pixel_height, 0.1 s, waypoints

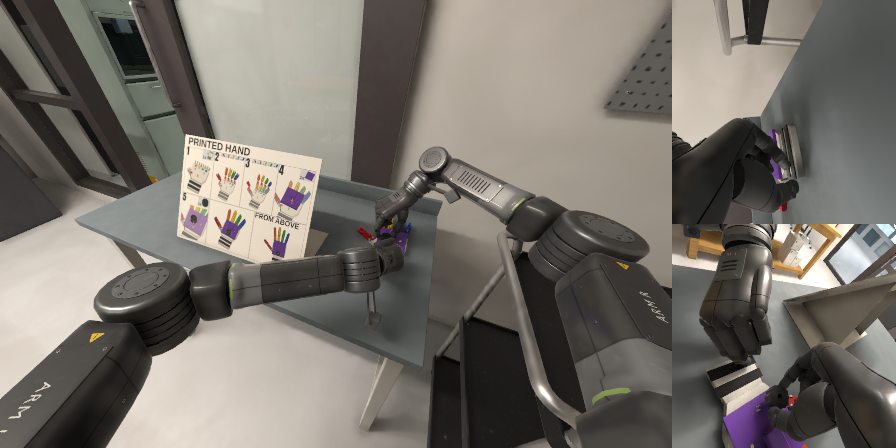R 155 415 480, 0 100 0, -97 0 -23, 13, tips 15 29 124, 15 68 125, 7 45 63, -10 42 56, -22 42 51. L 120 447 408, -16 69 70, -97 1 -23, 5, tips 15 -32 125, 15 -61 125, 6 -44 74, -10 -40 66, -21 -40 60. Base. Head -14 32. Camera 471, 2 62 78, 100 -3 0

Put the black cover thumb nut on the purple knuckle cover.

R386234056500499500487t501514497i502488497m500499500r500500500l501499501 L375261020498500500501t501500500i500499501m500501500r501500500l500500500 B500500500 E502499
